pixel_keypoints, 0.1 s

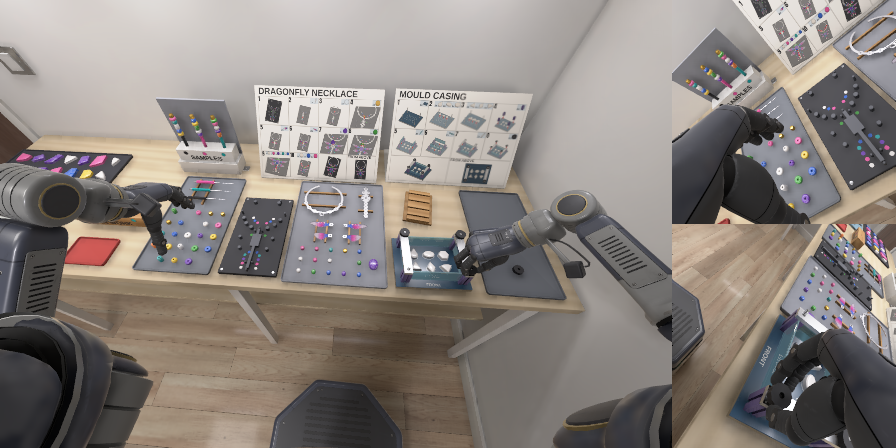R 337 112 645, 0 61 79, -100 -4 3, 18, tips 15 30 124, 24 62 125, 6 64 125, -10 40 59, -21 39 53. L -333 3 544, 0 61 79, -9 79 -61, 96, tips 15 12 123, 21 -106 124, 4 -106 125, -13 -107 122, -28 -104 102. Base. Camera 664, 0 -61 -80

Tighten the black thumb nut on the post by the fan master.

R658526499639569495630562504t502511497i499495499m500494498r500501499l500501498 L306438500326536500352470500 B500500500
